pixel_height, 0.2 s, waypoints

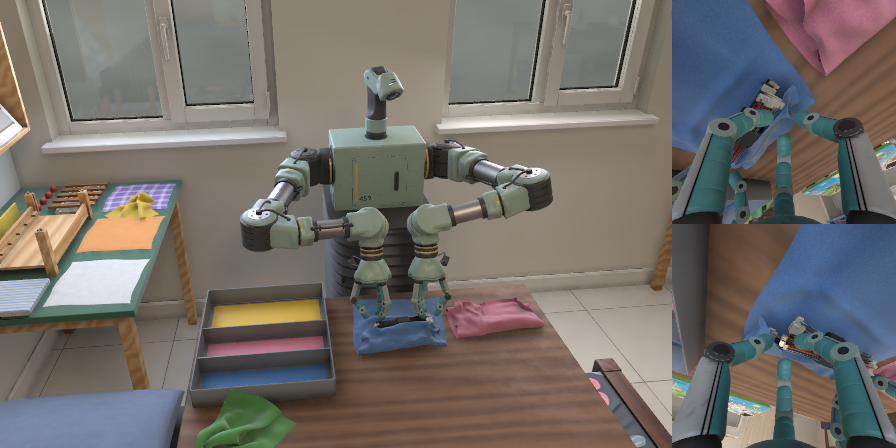R 85 904 1209, 4 96 -28, 100 -1 9, 29, tips 0 -22 147, 19 11 147, -19 12 146. L 225 900 1212, 4 96 -28, 98 -10 -20, 29, tips 0 22 146, 19 -11 146, -19 -11 146. Base. Camera 973, -1 47 88, 100 2 0

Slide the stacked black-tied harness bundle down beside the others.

R373312069500500500499t500500500i500501500m500500500 L427310072499500500501t500500500i500500500m500500500 B500500500
